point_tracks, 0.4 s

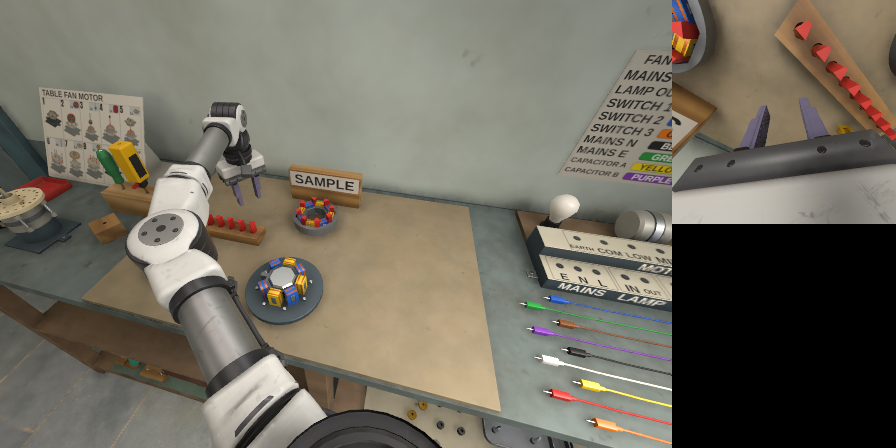R -243 -75 770, -1 72 69, -76 44 -48, 42. Base. Head 14 43. Camera 552, 0 -74 -68
0: (238.3, 158.1, 0.687)
1: (258.1, 191.8, 0.784)
2: (237.8, 200.5, 0.755)
base: (0.000, 0.000, 0.000)
head: (0.245, 0.742)

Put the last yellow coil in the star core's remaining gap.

0: (237.8, 158.1, 0.687)
1: (257.7, 191.8, 0.785)
2: (237.4, 200.5, 0.755)
base: (-0.004, 0.049, 0.002)
head: (0.244, 0.742)
